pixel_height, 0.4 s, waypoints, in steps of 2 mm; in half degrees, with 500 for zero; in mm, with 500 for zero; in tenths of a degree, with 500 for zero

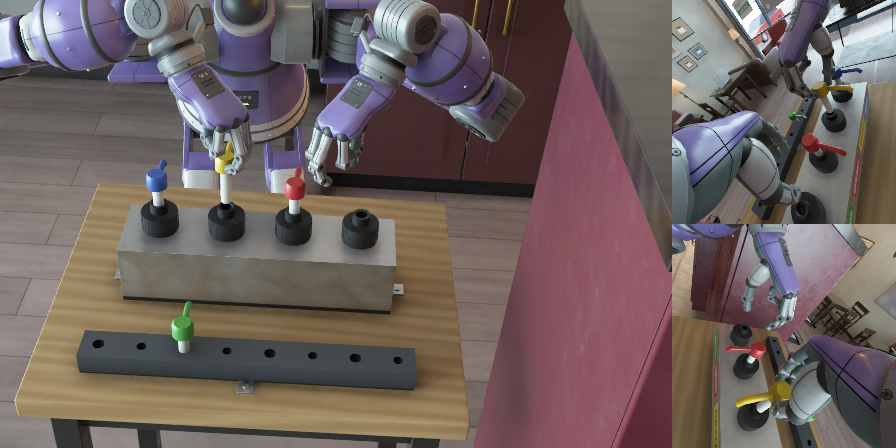R -118 734 1050, 2 100 -1, 75 -2 -66, 22, tips 15 27 124, 24 65 126, 6 65 125, -11 42 57. L 43 736 1045, 0 100 0, 69 0 73, 46, tips 15 -16 124, 24 -77 125, 6 -78 126, -10 -40 66. Base. Camera 1789, 3 63 78, 100 -5 0

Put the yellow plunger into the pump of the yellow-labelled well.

R224174513500500499486t502515495i499491498m500493498r500500500 L337165527500500500499t500499500i500500500m500500500r500500500 B500500500
